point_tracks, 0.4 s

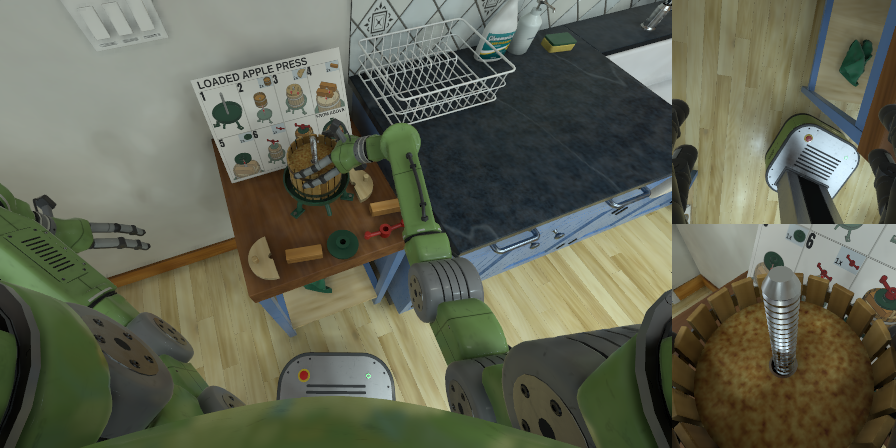R -53 -173 789, -74 -2 67, 42 -79 44, 126, tips 18 -79 143, 18 77 144, -18 77 145, -18 -78 144. L -483 67 628, 3 35 94, 87 -47 15, 126, tips 18 74 147, 18 -74 147, -18 -74 147, -18 74 147. Base. Head 0 61. Camera 1569, 0 -48 -88
0: (350.2, 151.6, 0.708)
1: (302.1, 177.8, 0.757)
2: (326.9, 139.2, 0.821)
3: (0.018, -0.079, 0.143)
4: (0.018, 0.077, 0.144)
5: (-0.018, 0.077, 0.145)
6: (-0.018, -0.078, 0.144)
10: (54.4, 237.4, 0.516)
11: (139.8, 238.2, 0.639)
12: (71.9, 271.9, 0.618)
13: (0.018, 0.074, 0.147)
14: (0.018, -0.074, 0.147)
15: (-0.018, -0.074, 0.147)
16: (-0.018, 0.074, 0.147)
base: (0.000, 0.000, 0.000)
head: (0.006, 1.063)

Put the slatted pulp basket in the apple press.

0: (350.3, 152.2, 0.709)
1: (302.2, 178.3, 0.757)
2: (327.0, 139.7, 0.821)
3: (0.018, -0.085, 0.140)
4: (0.018, 0.084, 0.141)
5: (-0.018, 0.083, 0.141)
6: (-0.018, -0.085, 0.139)
10: (54.3, 237.4, 0.516)
11: (139.8, 238.2, 0.639)
12: (71.8, 271.9, 0.618)
